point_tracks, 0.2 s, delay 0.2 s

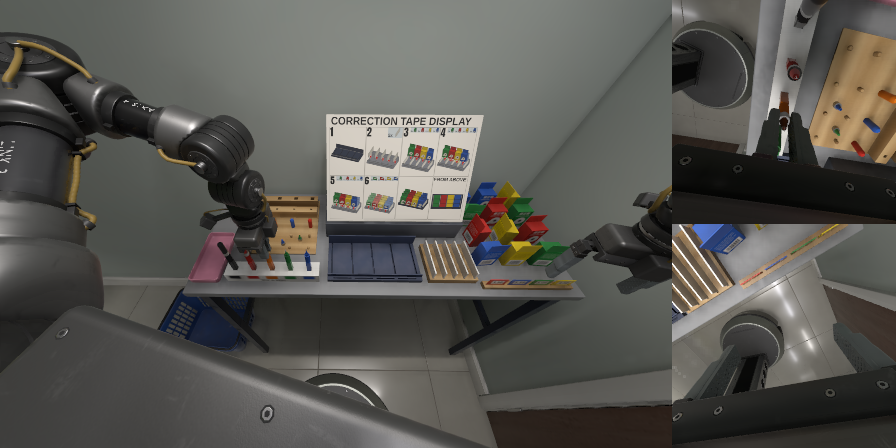R 478 103 423, 0 65 76, 96 21 -18, 110. L -179 69 567, 0 65 76, 4 -76 65, 12. Camera 599, 0 -65 -76
0: (657.7, 239.6, 0.332)
1: (549.3, 269.1, 0.434)
2: (629.4, 286.3, 0.411)
10: (250.7, 218.4, 0.477)
11: (265.7, 244.9, 0.578)
12: (262.6, 255.5, 0.557)

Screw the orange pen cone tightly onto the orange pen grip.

0: (657.7, 240.1, 0.332)
1: (549.4, 269.4, 0.435)
2: (629.5, 286.7, 0.412)
10: (251.1, 218.5, 0.477)
11: (268.1, 248.3, 0.571)
12: (260.5, 252.0, 0.564)
